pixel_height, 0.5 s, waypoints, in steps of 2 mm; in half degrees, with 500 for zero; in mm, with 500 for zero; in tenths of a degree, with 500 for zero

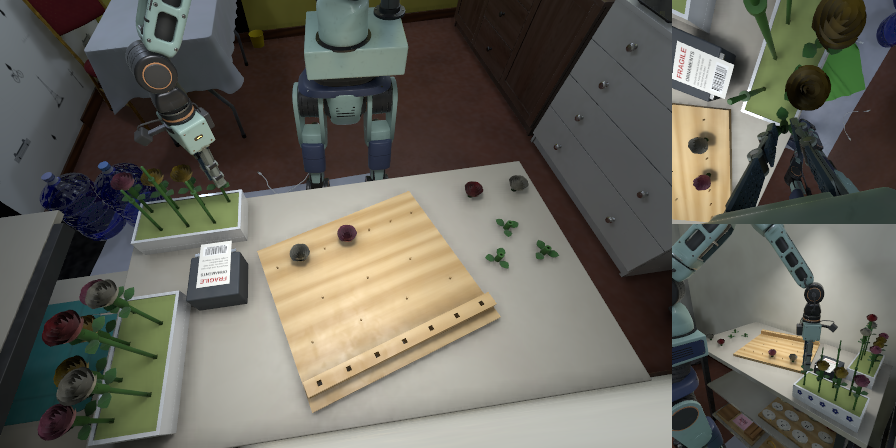R -327 575 510, 0 100 0, -71 0 70, 24. Base. Camera 1524, -4 85 53, 100 5 0

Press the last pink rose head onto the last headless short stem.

R223166495500500500538 B500500500
